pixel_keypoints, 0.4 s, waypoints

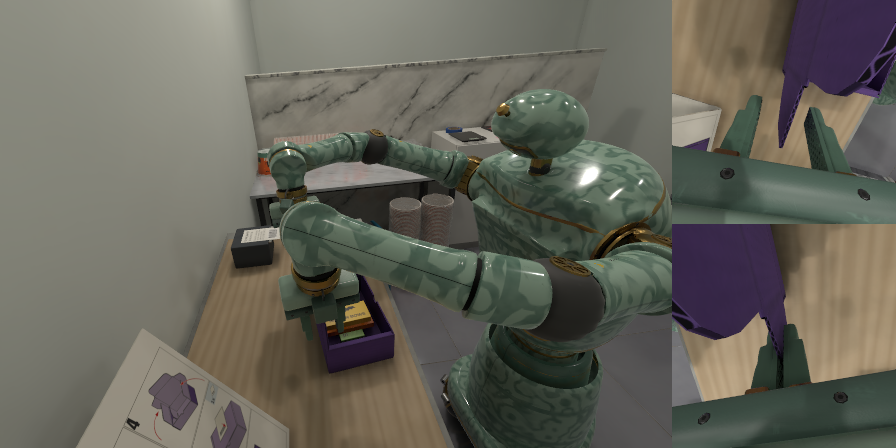R -80 62 775, 13 94 32, -97 19 -16, 2. L -20 173 540, 5 78 62, 97 -20 17, 42. Base. Camera 567, -6 -88 -47

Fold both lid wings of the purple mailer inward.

R467463501474536496468536504 L486585515496654508485659517 B500500500
